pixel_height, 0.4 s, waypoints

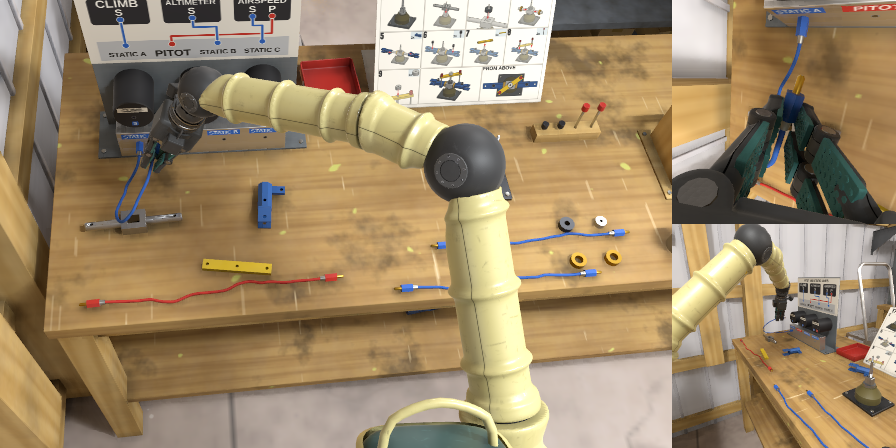R -250 1185 854, -47 88 3, 88 47 -6, 13. Camera 1354, 7 85 52, 100 -9 0

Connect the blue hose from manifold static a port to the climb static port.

R140141144499479503487
